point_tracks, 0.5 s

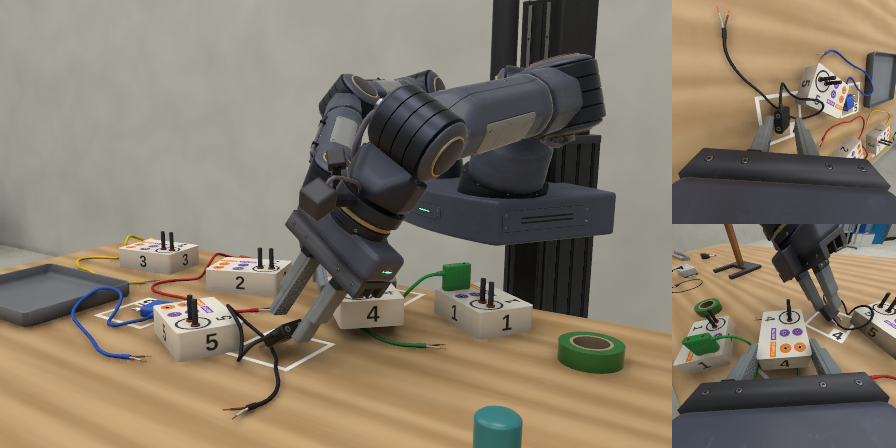R 25 71 792, 16 59 -79, -98 4 -17, 70. L -42 94 676, -52 79 33, -60 -61 52, 30. Camera 263, 0 -98 -20
0: (339.2, 222.9, 0.887)
1: (392.3, 280.4, 0.800)
2: (318.4, 284.4, 0.785)
10: (355.8, 222.3, 0.637)
11: (279.7, 299.4, 0.689)
12: (307.6, 332.9, 0.663)

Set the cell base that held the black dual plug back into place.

0: (339.2, 222.8, 0.887)
1: (387.4, 280.4, 0.799)
2: (323.4, 283.8, 0.785)
10: (379.3, 148.4, 0.640)
11: (295.8, 225.0, 0.703)
12: (340.7, 275.1, 0.646)
